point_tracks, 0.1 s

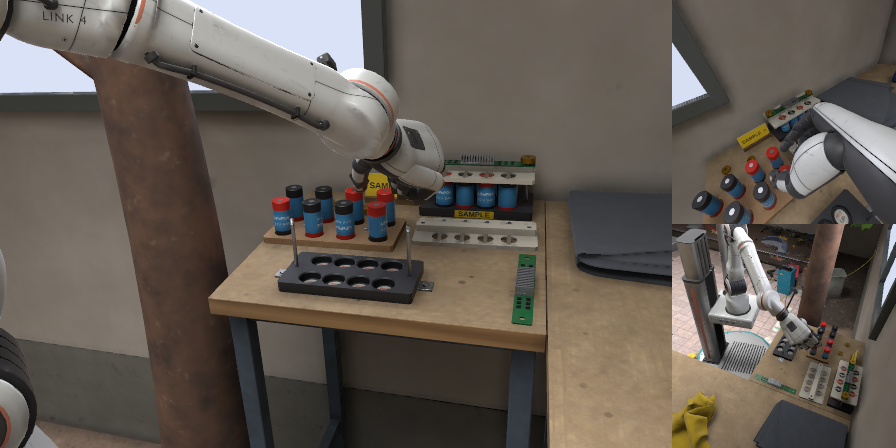R 71 -73 972, -26 39 88, 91 -20 36, 22, tips 21 35 177, 22 97 178, 9 62 106, -14 57 94, -30 55 85. Base. Camera 438, -7 -92 -39
0: (405.0, 141.0, 0.866)
1: (366.7, 180.9, 0.964)
2: (389.6, 176.4, 0.979)
3: (0.021, 0.035, 0.177)
4: (0.022, 0.097, 0.178)
5: (0.009, 0.062, 0.106)
6: (-0.014, 0.057, 0.094)
7: (-0.030, 0.055, 0.085)
base: (0.000, 0.000, 0.000)

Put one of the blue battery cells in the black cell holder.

0: (404.7, 143.4, 0.867)
1: (366.4, 183.1, 0.965)
2: (389.5, 178.6, 0.981)
3: (0.021, 0.036, 0.177)
4: (0.021, 0.097, 0.178)
6: (-0.014, 0.058, 0.093)
7: (-0.030, 0.055, 0.084)
